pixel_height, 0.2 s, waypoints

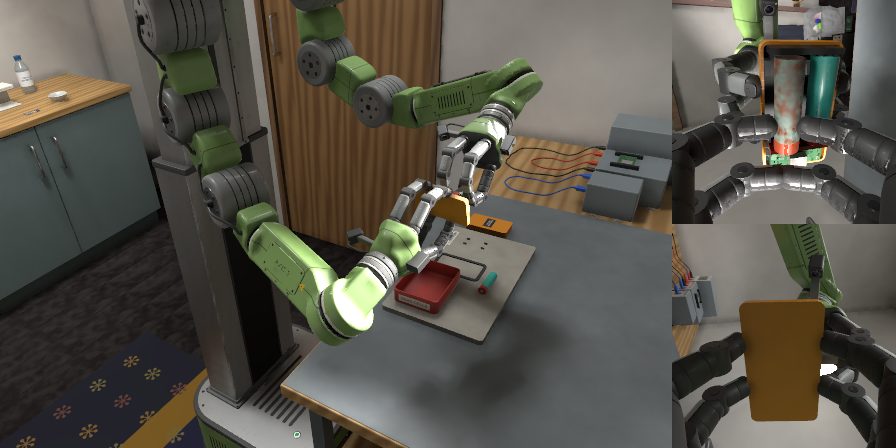R 139 440 751, 66 -24 71, -17 -97 -17, 47, tips 19 -32 145, 18 31 145, -18 31 145, -18 -32 145. L 165 423 748, -53 46 -71, 31 88 35, 11, tips 18 15 131, 18 -12 132, -18 -5 129, -18 5 128. Base. Camera 750, -3 53 85, 100 6 0

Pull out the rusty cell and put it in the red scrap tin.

R436205310500500500485t500547475i500438455m500439455r500562457 L456193329500500500489t500483488i500527479m500521484r500479484 B500500500
